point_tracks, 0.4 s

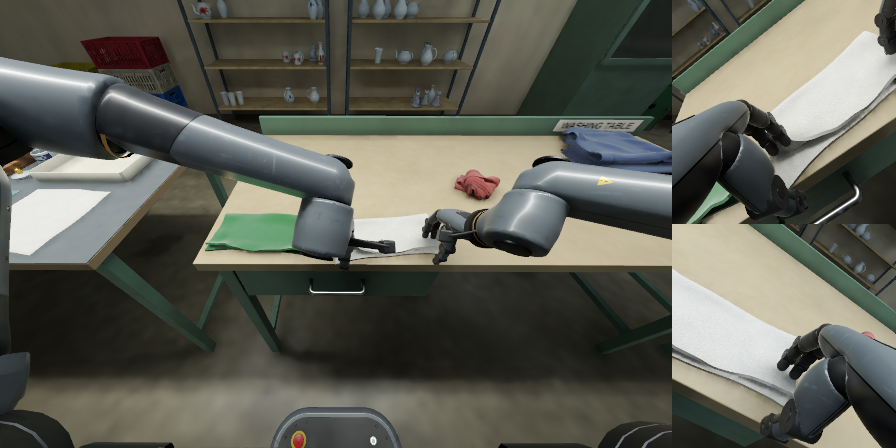R 225 50 516, -8 66 75, 6 -75 66, 55, tips 16 11 124, 27 82 125, 6 82 125, -16 82 121. L 21 65 506, 9 69 72, -6 73 -68, 54, tips 17 -11 123, 27 -82 125, 6 -81 125, -16 -82 121. Base. Head 0 45. Camera 1238, 0 -71 -71
0: (458.6, 207.6, 0.426)
1: (436.6, 258.4, 0.491)
2: (429.1, 232.0, 0.540)
3: (0.016, 0.011, 0.124)
4: (0.027, 0.082, 0.125)
5: (0.006, 0.082, 0.125)
6: (-0.016, 0.082, 0.121)
10: (340.8, 213.8, 0.419)
11: (343.9, 265.8, 0.481)
12: (344.8, 239.0, 0.532)
13: (0.017, -0.011, 0.123)
14: (0.027, -0.082, 0.125)
15: (0.006, -0.081, 0.125)
16: (-0.016, -0.082, 0.121)
base: (0.000, 0.000, 0.000)
head: (0.002, 0.787)

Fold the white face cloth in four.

0: (459.7, 208.0, 0.422)
1: (437.5, 259.3, 0.487)
2: (429.9, 232.8, 0.536)
3: (0.017, 0.011, 0.124)
5: (0.006, 0.082, 0.124)
10: (341.1, 214.7, 0.414)
11: (344.2, 266.9, 0.477)
12: (345.1, 239.5, 0.527)
14: (0.026, -0.082, 0.124)
15: (0.006, -0.082, 0.124)
